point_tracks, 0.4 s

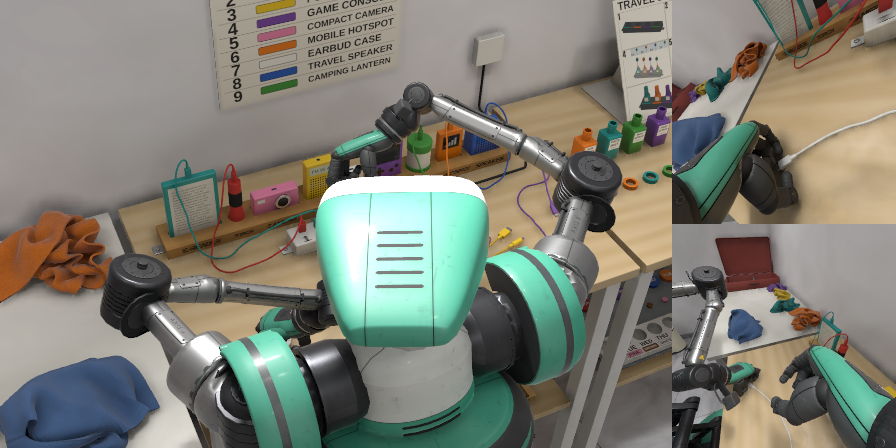R 21 -42 1666, -12 99 8, -98 -13 14, 11, tips 15 28 124, 15 66 125, 7 43 74, -10 40 66, -21 39 60. L -95 234 1717, -1 74 67, 90 30 -32, 15, tips 17 -26 106, 17 -68 107, 7 -43 74, -10 -40 66, -22 -39 59. Base. Camera 1324, 1 -74 -67
0: (354.5, 132.7, 1.656)
1: (355.2, 200.6, 1.664)
2: (337.9, 198.4, 1.668)
3: (0.015, 0.028, 0.124)
4: (0.015, 0.066, 0.125)
5: (0.007, 0.043, 0.074)
6: (-0.010, 0.040, 0.066)
7: (-0.021, 0.039, 0.060)
10: (281.6, 305.2, 1.636)
11: (292.0, 352.9, 1.711)
12: (275.4, 346.4, 1.722)
13: (0.017, -0.026, 0.106)
14: (0.017, -0.068, 0.107)
15: (0.007, -0.043, 0.074)
16: (-0.010, -0.040, 0.066)
17: (-0.022, -0.039, 0.059)
base: (0.000, 0.000, 0.000)

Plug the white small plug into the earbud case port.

0: (354.5, 132.6, 1.656)
1: (355.2, 200.6, 1.664)
2: (337.9, 198.4, 1.668)
4: (0.015, 0.065, 0.125)
5: (0.006, 0.043, 0.074)
10: (281.8, 305.6, 1.637)
11: (290.9, 352.7, 1.712)
12: (277.1, 347.3, 1.722)
13: (0.018, -0.031, 0.106)
14: (0.018, -0.064, 0.108)
15: (0.007, -0.044, 0.074)
17: (-0.021, -0.039, 0.059)
